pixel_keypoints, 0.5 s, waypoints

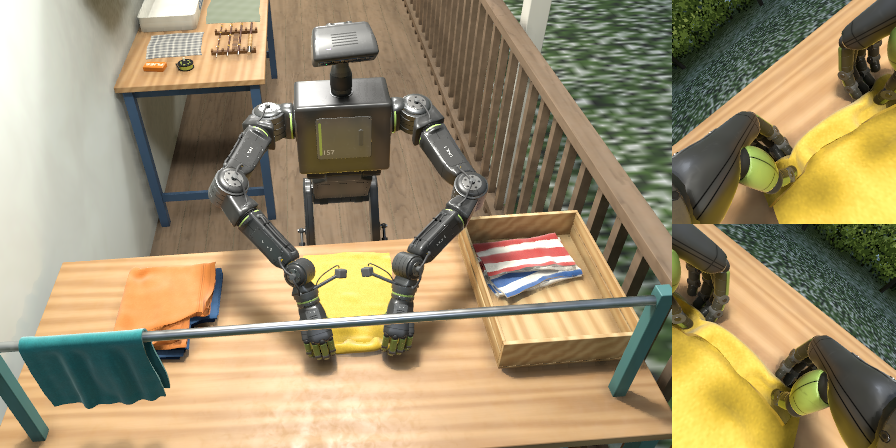R -20 327 1595, 17 73 66, 24 62 -74, 13, tips 15 32 125, 21 61 125, 4 60 126, -13 60 122, -28 62 110. L 134 317 1599, -11 74 66, 13 -65 75, 15, tips 15 -31 125, 21 -60 126, 4 -61 126, -13 -60 122, -28 -61 109. Base. Camera 2119, -3 -75 -66

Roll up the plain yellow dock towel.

R482639505490677502492686508t500510500i500490500m500489499r500489500l501488499 L557632506550671502550679509t500493500i500512499m500509499r500509500l501511500 B500500500
